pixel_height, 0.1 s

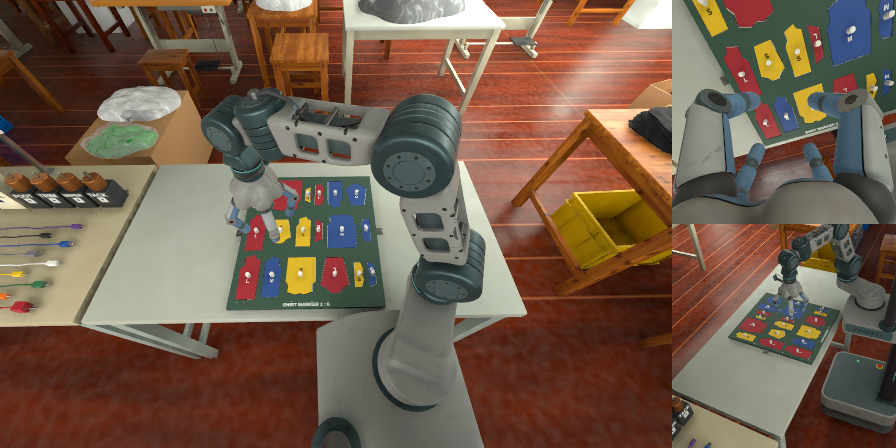R -166 518 366, 0 100 1, 44 1 -90, 89, tips 0 -54 158, 54 0 157, 0 54 158, -54 0 158. Base. Head -4 56. Camera 718, 0 83 56, 100 0 0

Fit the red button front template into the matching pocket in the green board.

done
